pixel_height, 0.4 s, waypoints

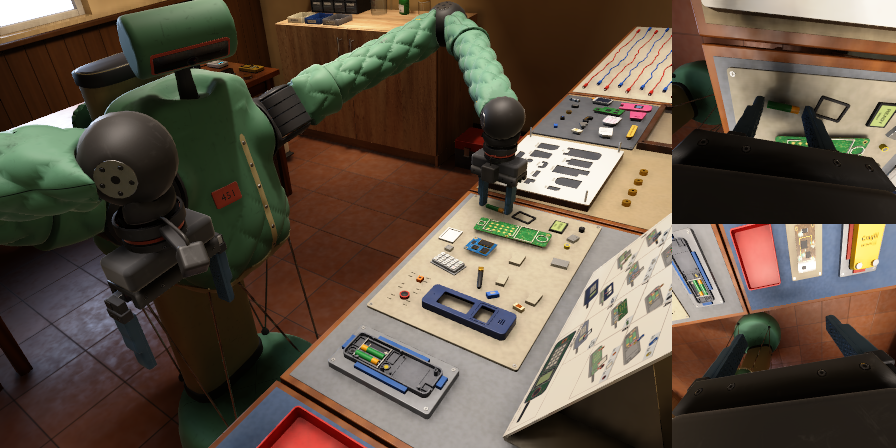R -214 399 435, 0 100 0, -57 0 -82, 110. L 299 642 1010, 0 100 0, 69 0 -72, 54. Camera 659, -6 54 84, 99 11 0

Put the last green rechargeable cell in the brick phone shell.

R187321260500500500500 L495203017500499500487
